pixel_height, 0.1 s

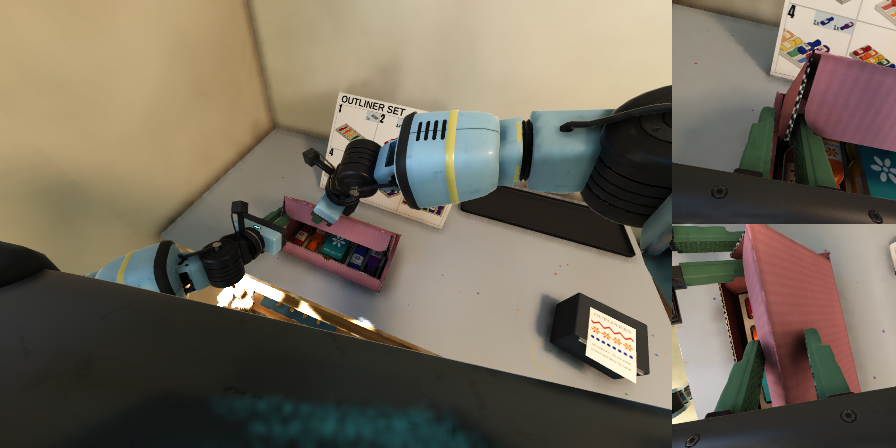R -34 432 382, -36 87 33, 44 -16 88, 35. L -134 477 414, 40 30 87, 91 1 -42, 17. Base. Head 12 51. Camera 590, 0 78 63, 100 0 0

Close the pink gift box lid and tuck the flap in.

R320213154499500500497 L284214114500500500501 B500500500 E499500
